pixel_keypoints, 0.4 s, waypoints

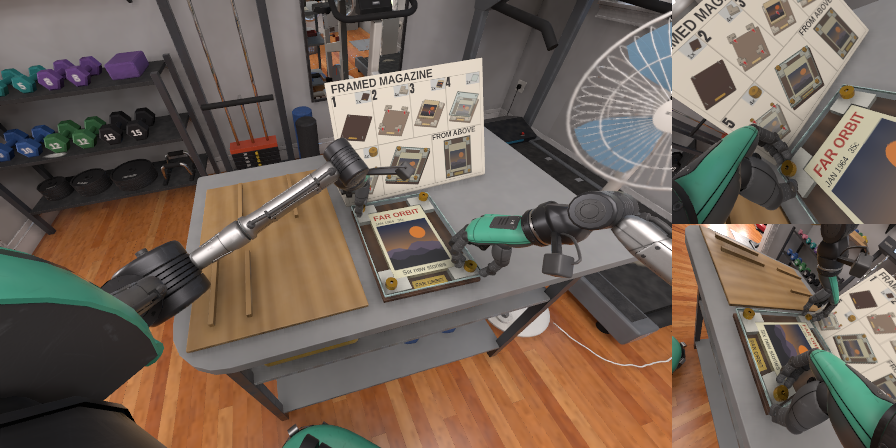R 267 81 537, 6 69 72, -77 -42 47, 30, tips 15 24 124, 24 69 125, 7 69 125, -10 40 66, -22 39 60. L 59 -44 668, 6 69 72, -15 72 -67, 29, tips 15 -25 124, 24 -69 125, 7 -69 125, -10 -40 66, -22 -39 59. Base. Head 25 40. Camera 1301, -5 -69 -72

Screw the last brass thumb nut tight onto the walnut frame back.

R656496501647556526620561479t500500500i499500500m500500500r500500500l500500500 L524409502531480502516463502t500500500i500499500m500500500r500500500l500500500 B500500500
